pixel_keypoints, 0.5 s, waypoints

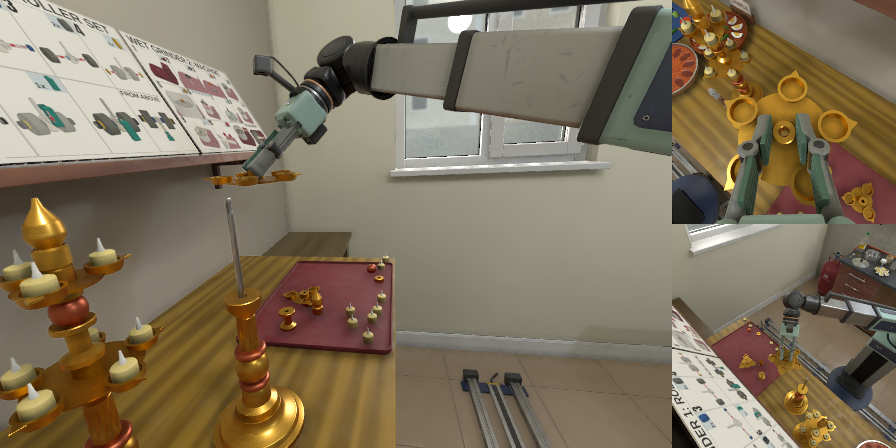R -126 -93 481, -61 78 -17, -49 -19 85, 24. Camera 403, -6 -97 -25

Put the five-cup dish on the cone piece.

R451277269394375247388377242
